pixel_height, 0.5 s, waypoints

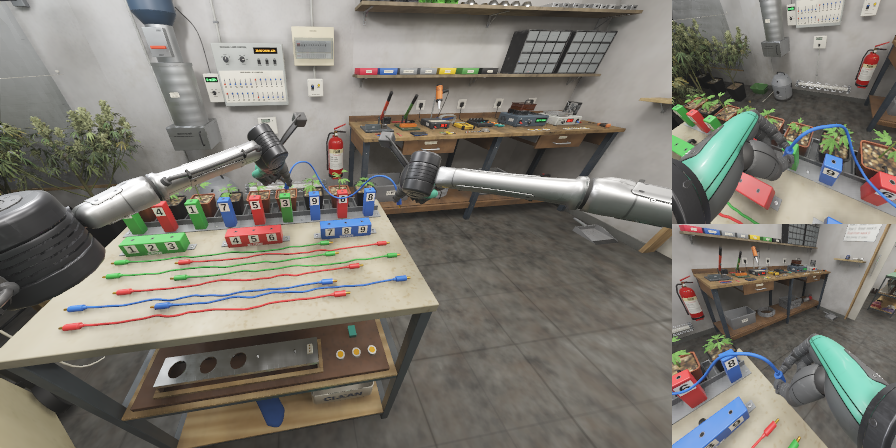R 173 294 538, -25 82 51, 79 -14 60, 2, tips 15 35 123, 16 59 125, 7 45 63, -10 43 56, -22 42 51. L -145 279 602, 29 85 44, 76 8 -65, 0, tips 15 -36 124, 17 -59 126, 7 -45 63, -10 -43 56, -22 -41 51. Base. Head 0 28. Camera 451, 0 58 81, 100 0 0

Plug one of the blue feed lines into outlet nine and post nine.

R398192146514516526498t502509498i502491497m500500500r500500500l500500500 L301176163517489476499t504474488i504527487r500500500l500500500 B500500500
